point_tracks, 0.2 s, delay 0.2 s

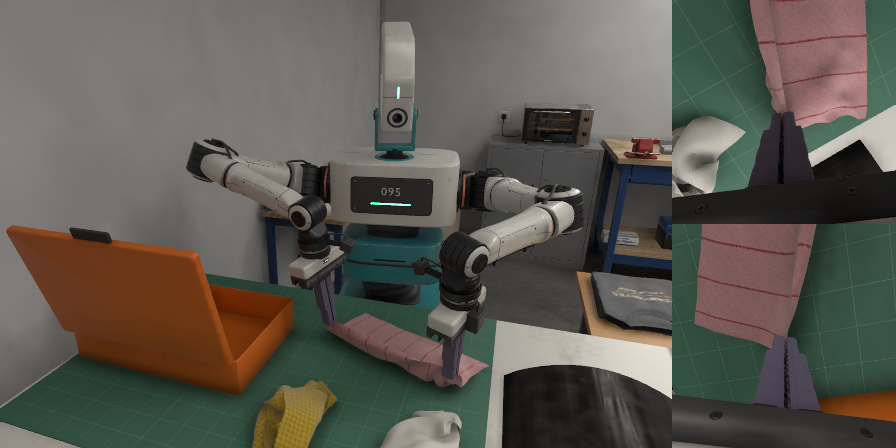R -15 211 1097, 16 91 39, -63 40 -66, 2. L 215 273 917, 3 87 50, 63 -41 66, 2. Base. Camera 629, -1 -94 -34
0: (319.0, 270.5, 1.050)
1: (331.6, 314.4, 1.104)
2: (325.3, 319.6, 1.089)
10: (455.2, 319.4, 0.857)
11: (452.3, 365.1, 0.924)
12: (446.7, 372.1, 0.909)
base: (0.000, 0.000, 0.000)

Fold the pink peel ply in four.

0: (308.6, 287.8, 1.034)
1: (323.3, 330.0, 1.091)
2: (315.9, 336.6, 1.075)
10: (444.7, 341.6, 0.842)
11: (443.5, 385.7, 0.910)
12: (438.2, 392.7, 0.897)
